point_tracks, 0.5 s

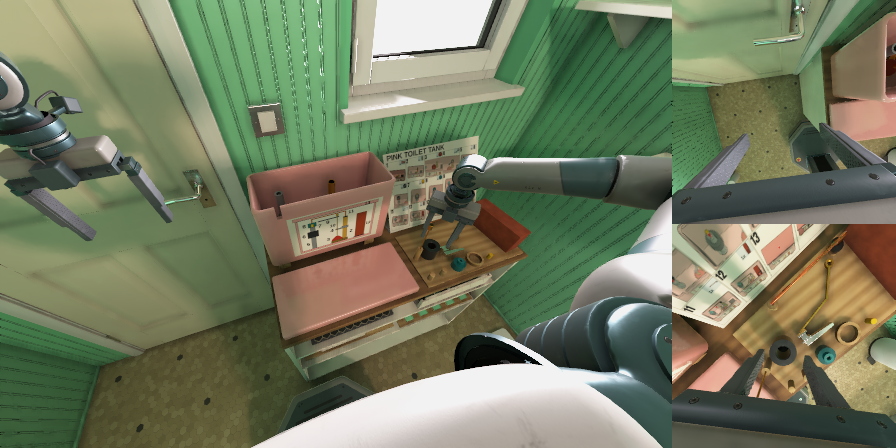R 335 46 749, 0 67 74, 86 38 -35, 71. L -417 -1 450, 0 67 74, 94 -25 23, 128. Base. Head -20 48. Camera 1470, 0 -67 -75
0: (448.8, 211.4, 0.660)
1: (421.8, 231.5, 0.765)
2: (449.5, 242.4, 0.733)
10: (76.1, 172.8, 0.361)
11: (168.3, 213.7, 0.467)
12: (83.4, 232.4, 0.433)
base: (0.000, 0.000, 0.000)
head: (-0.348, 0.838)

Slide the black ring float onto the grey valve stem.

0: (446.4, 216.3, 0.674)
1: (420.3, 234.9, 0.780)
2: (447.2, 246.2, 0.747)
10: (75.7, 172.6, 0.361)
11: (168.1, 213.5, 0.467)
12: (83.1, 232.2, 0.433)
